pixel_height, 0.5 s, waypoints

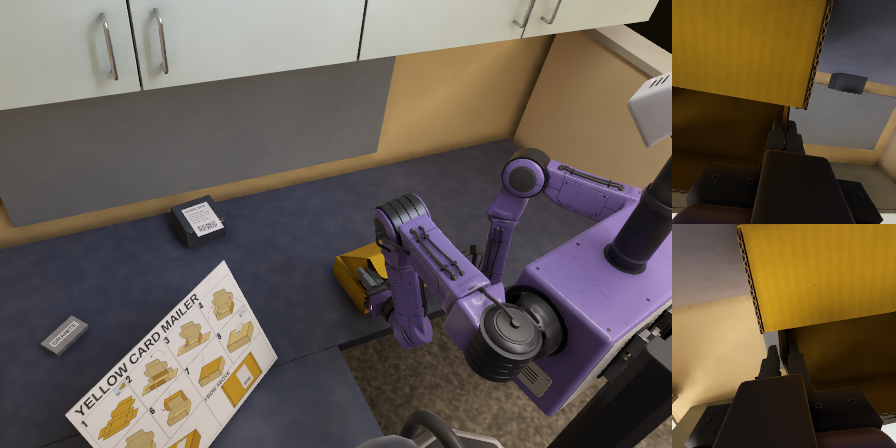R 377 1067 1006, -51 12 85, -86 2 -52, 16. L 185 1066 896, -49 12 86, -87 -1 -49, 6. Base. Camera 1188, 7 71 70, 99 -11 0

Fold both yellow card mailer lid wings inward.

R439251125500498500501 L363272121500500500498 B500500500
